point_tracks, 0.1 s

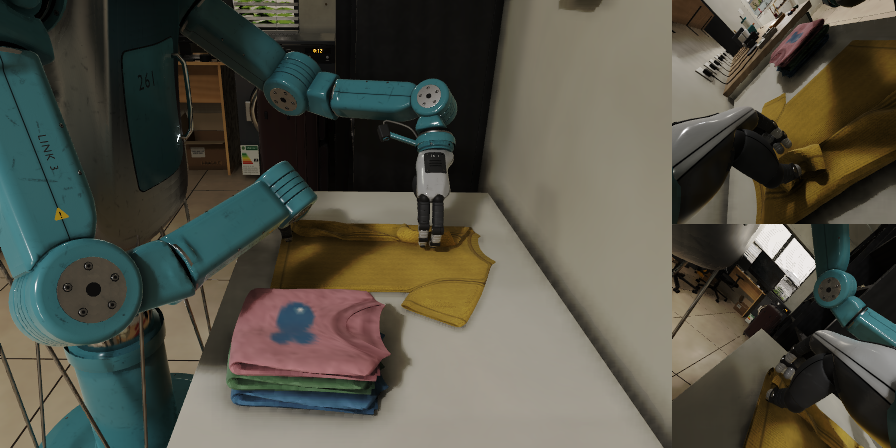R -83 1 870, 0 62 78, 1 -78 62, 28, tips 15 25 124, 22 67 126, 4 69 125. L 150 16 839, -1 90 44, 2 -44 90, 29, tips 15 -26 124, 21 -69 126, 4 -70 126. Base. Camera 1152, 0 -90 -44
0: (282.4, 176.1, 0.776)
1: (286.9, 234.8, 0.855)
2: (288.9, 213.3, 0.885)
3: (0.015, 0.025, 0.124)
4: (0.022, 0.067, 0.126)
5: (0.004, 0.069, 0.125)
10: (430.0, 164.8, 0.786)
11: (421.6, 225.9, 0.861)
12: (425.8, 239.0, 0.817)
13: (0.015, -0.026, 0.124)
14: (0.021, -0.069, 0.126)
15: (0.004, -0.070, 0.126)
base: (0.000, 0.000, 0.000)

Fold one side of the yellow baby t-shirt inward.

0: (281.9, 176.1, 0.772)
1: (286.9, 237.5, 0.847)
2: (289.2, 212.1, 0.883)
3: (0.015, 0.021, 0.124)
4: (0.021, 0.073, 0.125)
5: (0.004, 0.073, 0.125)
10: (431.1, 165.6, 0.782)
11: (422.1, 225.4, 0.861)
12: (427.3, 241.2, 0.810)
13: (0.015, -0.021, 0.124)
14: (0.021, -0.073, 0.125)
15: (0.004, -0.073, 0.126)
